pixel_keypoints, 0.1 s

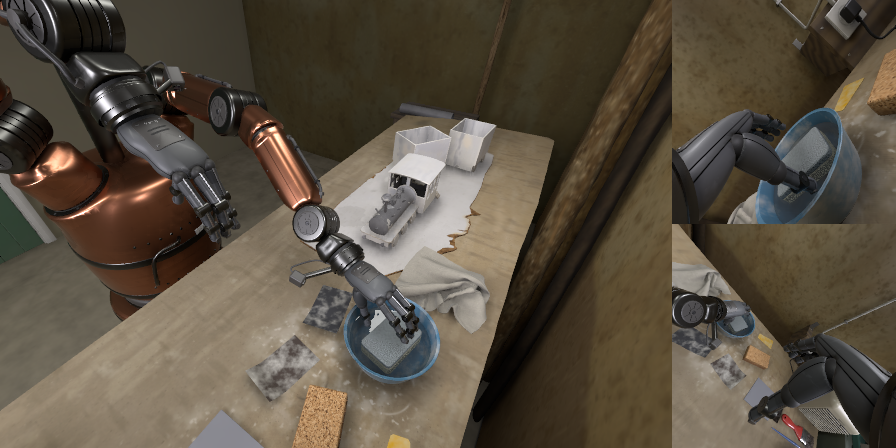R -163 -17 383, 0 78 63, 83 35 -43, 81, tips 13 -10 103, 18 89 104, 3 90 105, -11 90 102. L 83 175 529, 33 90 26, -60 -1 80, 77, tips 13 5 104, 17 -84 105, 3 -85 105, -11 -84 102. Camera 539, 0 -78 -63

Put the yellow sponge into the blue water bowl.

R335332500 L526525456529614458571633460t500500500i500499500m500500500r500500500
